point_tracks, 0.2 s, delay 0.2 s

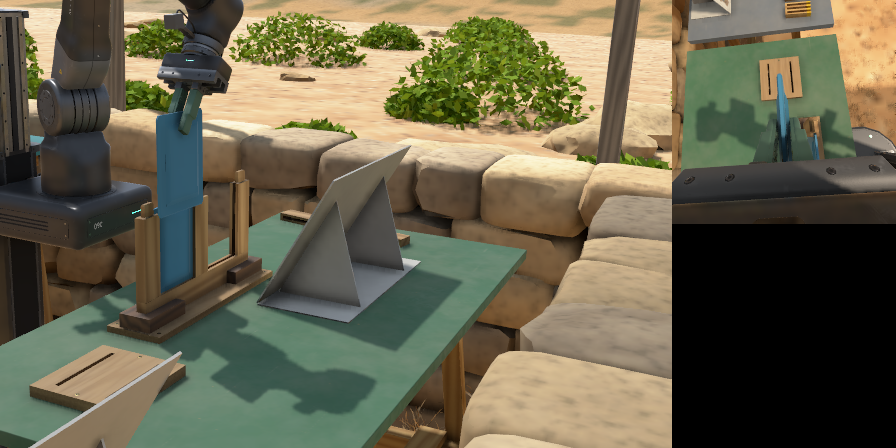R -258 -162 1453, -24 94 -25, -91 -13 39, 13. Base. Camera 615, 4 -96 -27
0: (198.0, 59.4, 1.483)
1: (186.3, 125.5, 1.447)
2: (169.2, 123.7, 1.459)
base: (0.000, 0.000, 0.000)

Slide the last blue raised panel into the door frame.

0: (219.2, 37.9, 1.585)
1: (205.3, 99.0, 1.552)
2: (195.6, 98.1, 1.560)
